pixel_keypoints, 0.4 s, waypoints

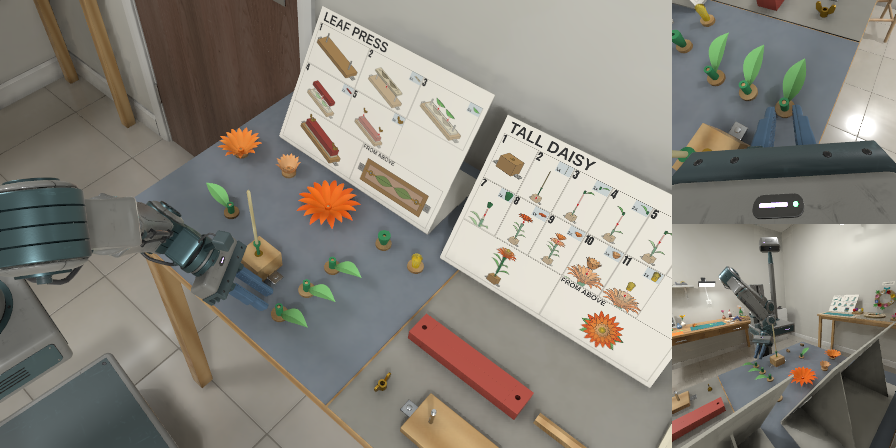R -130 129 1112, 71 55 43, -22 76 -61, 21. Camera 1793, 0 -63 -78

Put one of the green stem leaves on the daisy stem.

R384567511440605512434634512
